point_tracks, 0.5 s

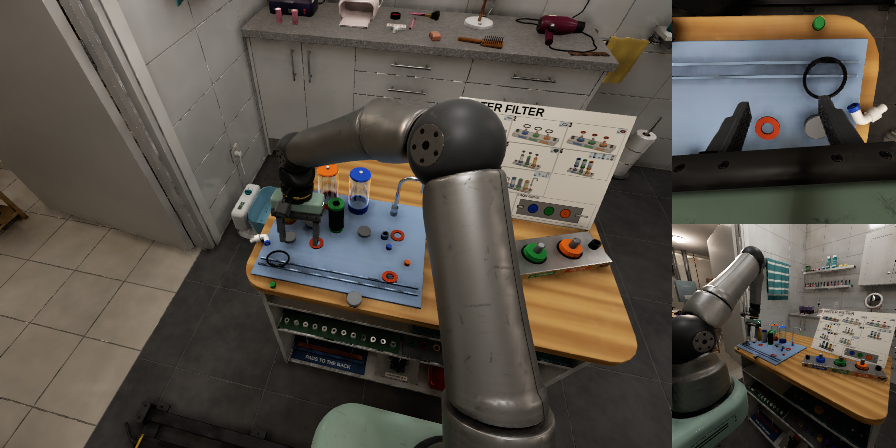R -88 33 786, -4 78 62, -99 -12 9, 69. Base. Camera 713, 0 -64 -77
0: (296.6, 194.9, 0.712)
1: (316.3, 239.3, 0.782)
2: (279.9, 234.6, 0.790)
base: (0.000, 0.000, 0.000)

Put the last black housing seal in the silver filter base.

0: (274.4, 201.8, 0.731)
1: (294.8, 245.9, 0.798)
2: (260.3, 239.4, 0.810)
